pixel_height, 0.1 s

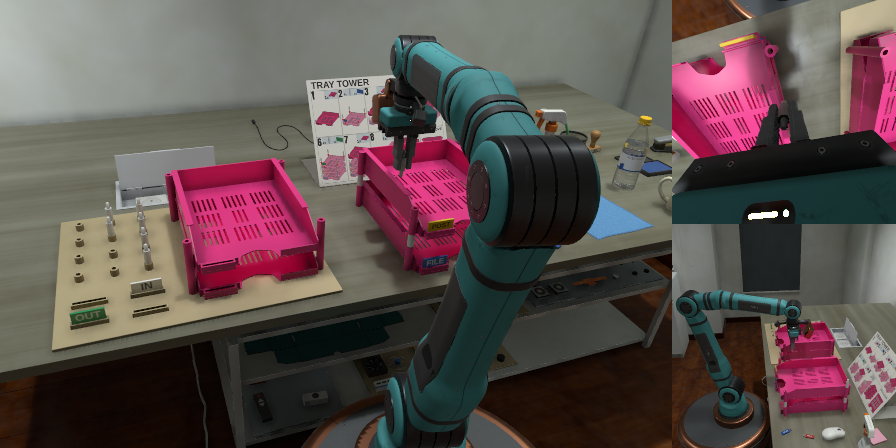R 162 502 1085, -1 100 -1, -94 -1 -33, 14. Camera 734, 2 52 85, 100 -4 0

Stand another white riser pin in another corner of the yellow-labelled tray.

R436161234500500498486
